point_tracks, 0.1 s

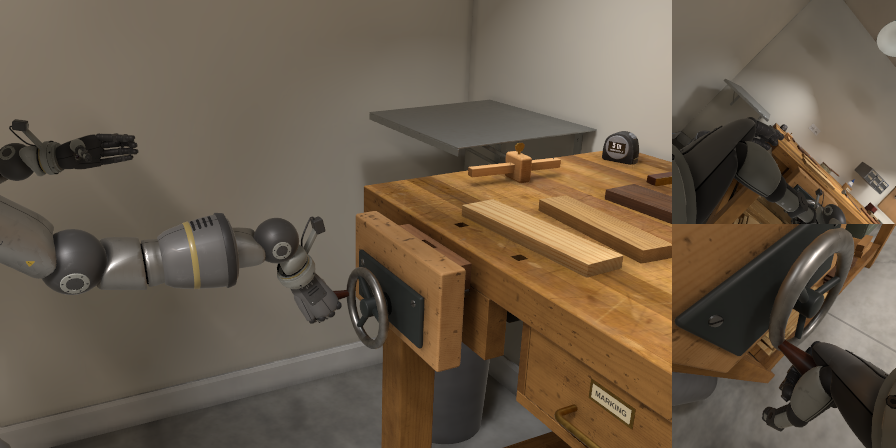R -16 150 1280, 5 36 93, 63 71 -30, 0, tips 12 11 104, 24 16 61, 6 31 54, -9 32 49, -18 31 46. L -426 -142 1338, 79 17 -59, -60 40 -69, 81, tips 13 10 103, 18 -89 104, 3 -89 105, -11 -90 102, -24 -88 86. Camera 1335, -1 -94 -35
0: (321.5, 288.5, 1.168)
1: (322.4, 302.3, 1.283)
2: (329.5, 310.6, 1.277)
3: (0.012, 0.011, 0.104)
4: (0.024, 0.016, 0.061)
5: (0.006, 0.031, 0.054)
6: (-0.009, 0.032, 0.049)
7: (-0.018, 0.031, 0.046)
10: (72.5, 141.5, 1.409)
11: (86.4, 156.9, 1.304)
12: (130.2, 139.3, 1.373)
13: (0.013, 0.010, 0.103)
14: (0.018, -0.089, 0.104)
15: (0.003, -0.089, 0.105)
16: (-0.011, -0.090, 0.102)
17: (-0.024, -0.088, 0.086)

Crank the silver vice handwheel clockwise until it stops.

0: (322.7, 270.4, 1.148)
1: (323.7, 286.9, 1.263)
2: (331.1, 295.5, 1.256)
3: (0.013, 0.011, 0.105)
4: (0.024, 0.015, 0.060)
5: (0.006, 0.033, 0.051)
10: (72.1, 141.6, 1.409)
11: (86.0, 157.0, 1.304)
12: (129.9, 139.4, 1.373)
